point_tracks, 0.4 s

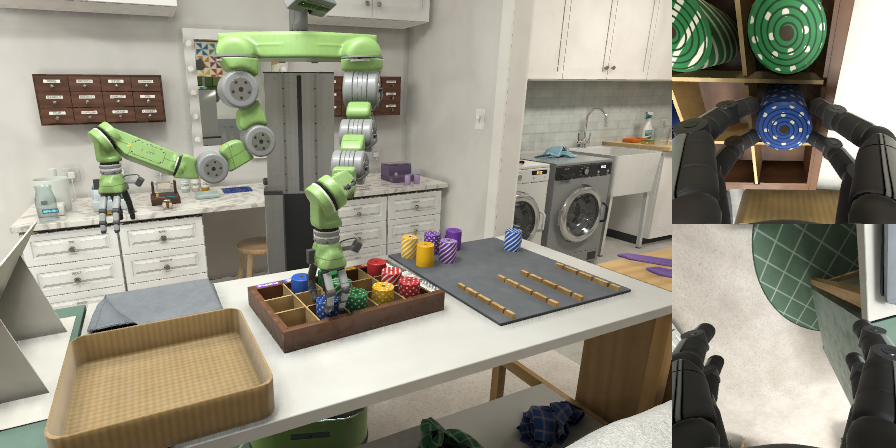R -662 -6 1368, 1 96 27, 12 27 -95, 126, tips 18 -74 147, 18 74 147, -18 74 147, -18 -74 147. L -19 181 1057, 1 96 27, 45 24 -86, 48, tips 19 32 146, 18 -32 146, -18 -32 146, -18 32 146. Base. Camera 535, -1 -96 -27
0: (111.8, 182.2, 1.335)
1: (125.5, 215.0, 1.437)
2: (109.3, 227.7, 1.298)
3: (0.018, -0.074, 0.147)
4: (0.018, 0.074, 0.147)
5: (-0.018, 0.074, 0.147)
6: (-0.018, -0.074, 0.147)
10: (326.1, 251.8, 1.024)
11: (333.5, 305.6, 1.028)
12: (320.9, 294.5, 1.086)
13: (0.019, 0.032, 0.146)
14: (0.018, -0.032, 0.146)
15: (-0.018, -0.032, 0.146)
16: (-0.018, 0.032, 0.146)
base: (0.000, 0.000, 0.000)

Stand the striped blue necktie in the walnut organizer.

0: (111.8, 182.2, 1.335)
1: (125.5, 214.9, 1.438)
2: (109.3, 227.7, 1.298)
10: (326.9, 243.4, 1.020)
11: (334.7, 297.7, 1.022)
12: (321.5, 286.6, 1.083)
13: (0.019, 0.033, 0.147)
14: (0.018, -0.034, 0.147)
15: (-0.018, -0.034, 0.147)
16: (-0.018, 0.033, 0.146)
